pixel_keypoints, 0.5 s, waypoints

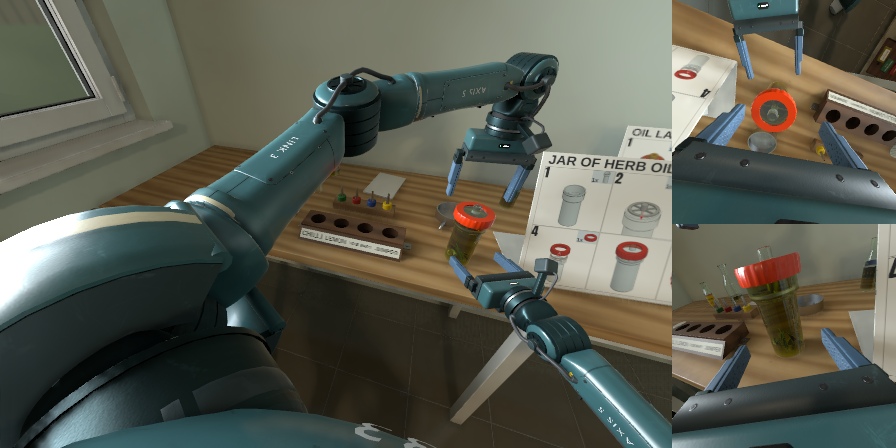R 323 83 582, -12 -47 88, 99 -7 9, 100. L 297 -66 527, 0 79 62, -98 -12 15, 104. Base. Head 48 38. Camera 484, 0 -79 -62

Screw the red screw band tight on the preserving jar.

R692625429623566441674559443 L663348439606437448673447446 B500500500
